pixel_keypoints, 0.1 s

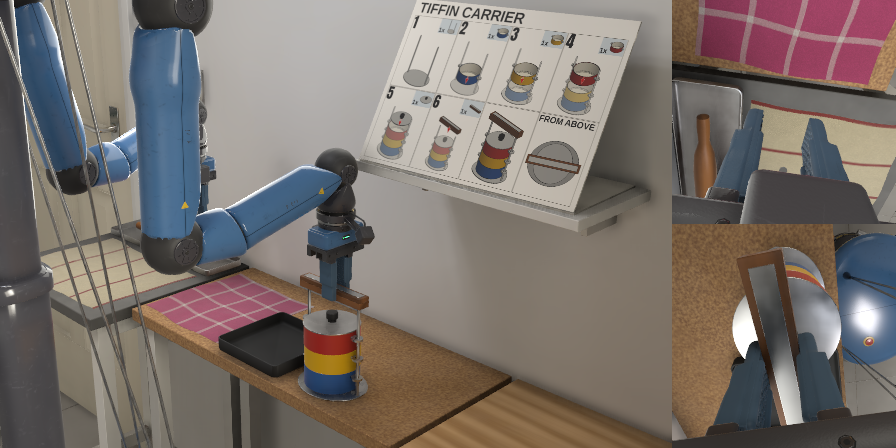R 0 118 1710, 0 94 34, -71 24 -66, 23. L -314 -25 2125, 0 94 33, -74 22 -64, 32. Base. Camera 876, 0 -94 -34

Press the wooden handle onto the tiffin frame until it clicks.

R499503500511590504486605496 L356404500 B500500500
